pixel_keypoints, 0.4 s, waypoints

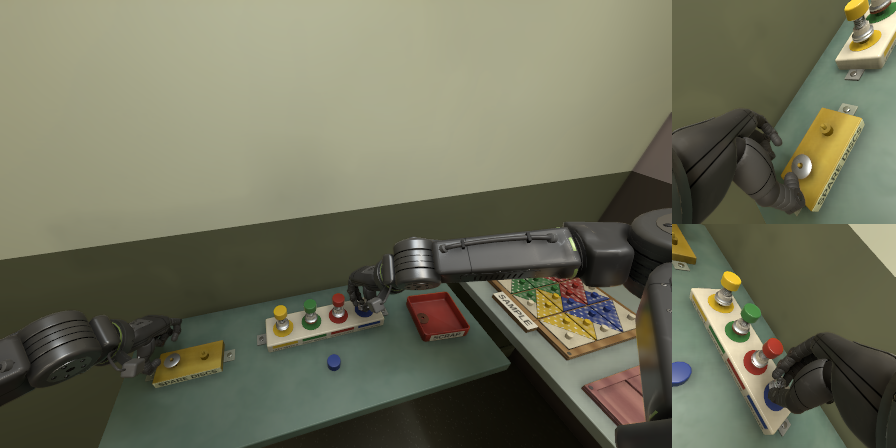R 56 172 572, 0 83 56, -62 -44 65, 8, tips 13 28 104, 20 50 105, 5 49 105, -8 35 50, -18 34 45. L -330 251 520, 0 83 56, -14 56 -82, 23, tips 13 -14 90, 14 -64 92, 5 -37 62, -8 -34 55, -18 -33 50. Base. Camera 1318, 0 -83 -56

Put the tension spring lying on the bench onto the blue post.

R532533553531598553525590542t500505498i500498499m500497499r500500500l500500500 L307631500323707495340672504t500501500i500500500m500500499r500500500l500500500 B500500500
